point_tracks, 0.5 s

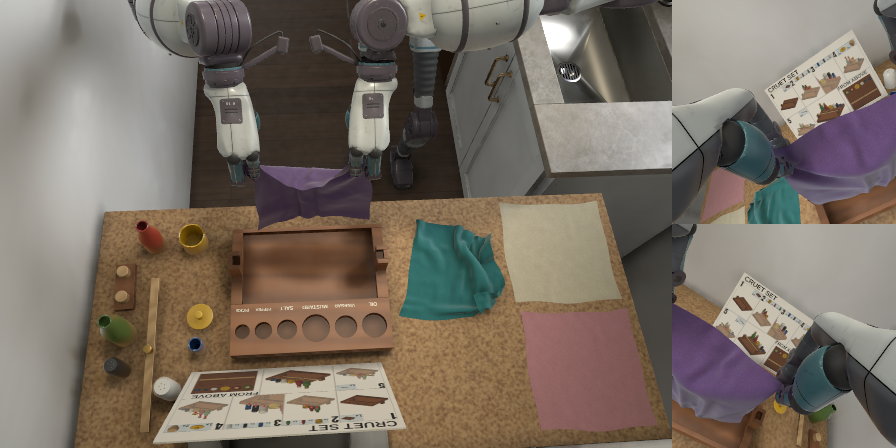R -157 -97 962, -2 50 87, 8 87 -49, 0, tips 17 46 153, 30 59 153, 6 62 154. L 45 -107 971, -3 50 87, -6 -87 49, 0, tips 20 -51 154, 31 -64 155, 5 -62 154. Base. Camera 1214, 3 -41 -91
0: (239.5, 126.4, 0.858)
1: (248.6, 165.2, 0.967)
2: (248.6, 174.2, 0.957)
3: (0.017, 0.046, 0.153)
4: (0.030, 0.059, 0.153)
5: (0.006, 0.062, 0.154)
10: (364.5, 121.6, 0.867)
11: (359.1, 160.5, 0.976)
12: (359.9, 169.4, 0.966)
13: (0.020, -0.051, 0.154)
14: (0.031, -0.064, 0.155)
15: (0.005, -0.062, 0.154)
base: (0.000, 0.000, 0.000)

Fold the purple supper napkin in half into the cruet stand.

0: (239.6, 133.9, 0.873)
1: (248.5, 171.3, 0.982)
2: (248.5, 180.2, 0.972)
3: (0.022, 0.060, 0.150)
4: (0.029, 0.053, 0.151)
5: (0.006, 0.060, 0.153)
10: (364.8, 130.6, 0.887)
11: (359.5, 167.7, 0.996)
12: (360.3, 176.5, 0.986)
13: (0.022, -0.065, 0.149)
14: (0.029, -0.052, 0.151)
15: (0.006, -0.057, 0.152)
